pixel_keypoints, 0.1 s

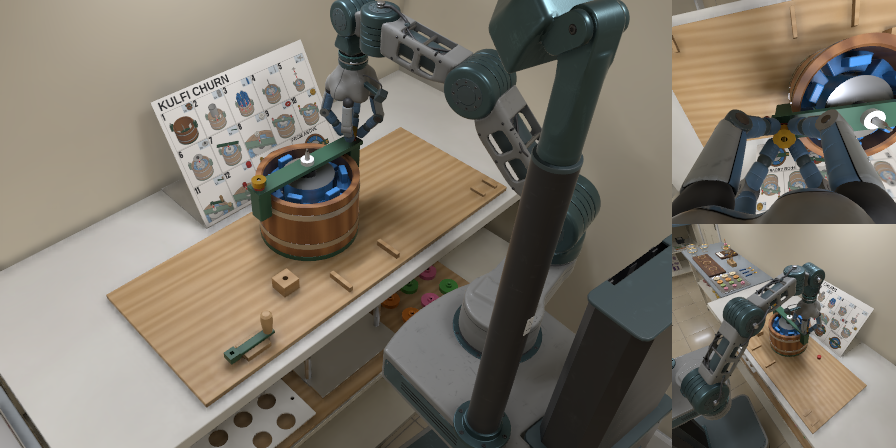R 33 -202 1437, 0 73 68, -98 -14 14, 22, tips 0 -20 155, 20 0 156, 0 21 156, -21 0 156. Base. Camera 1039, 0 -74 -68

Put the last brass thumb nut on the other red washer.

R516286500519363498510356502t500525485i460500470m500458467r540500470 B500500500
